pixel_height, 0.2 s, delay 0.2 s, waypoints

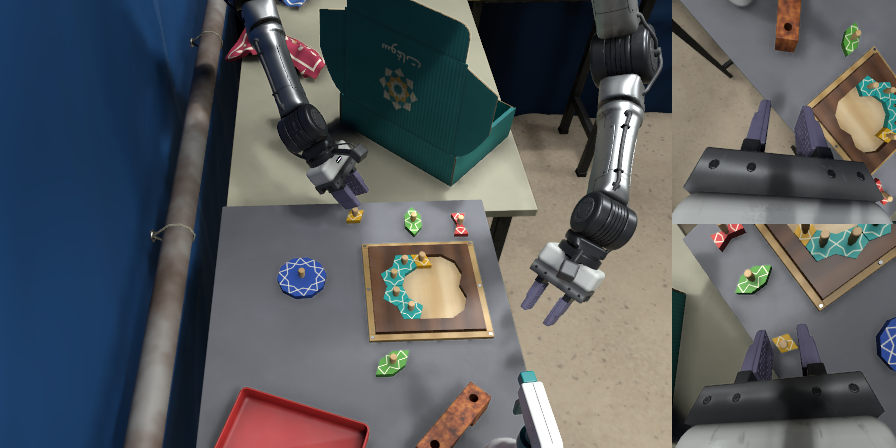R 36 921 896, 58 77 -28, -43 0 -90, 32. L 334 874 590, -47 77 -44, -69 0 73, 32. Base. Camera 997, 0 75 66, 100 0 0

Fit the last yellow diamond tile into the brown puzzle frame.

R343189073500505501500 L540309123499500500500 B499500500
